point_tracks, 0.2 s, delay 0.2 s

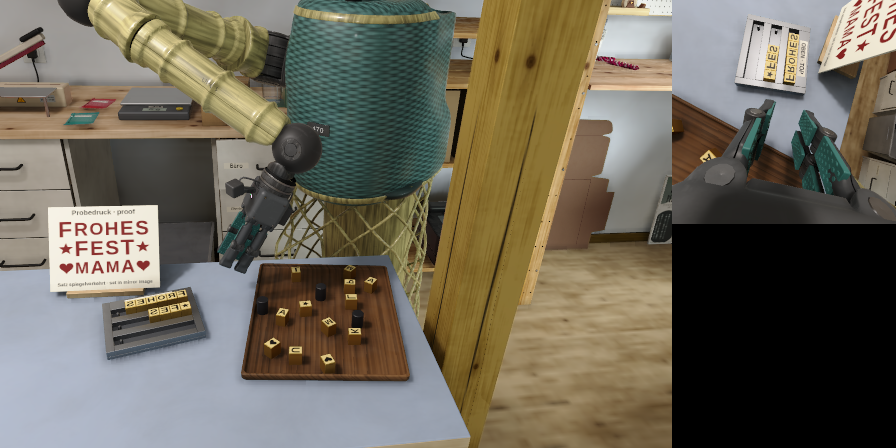R -186 56 982, -52 81 27, -26 -45 85, 34. Base. Camera 1460, 4 -88 -47
0: (265.3, 199.9, 0.949)
1: (235.6, 260.9, 0.959)
2: (232.6, 246.1, 1.005)
base: (0.000, 0.000, 0.000)

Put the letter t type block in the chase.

0: (313.9, 194.7, 0.998)
1: (283.8, 251.5, 1.013)
2: (281.2, 237.6, 1.060)
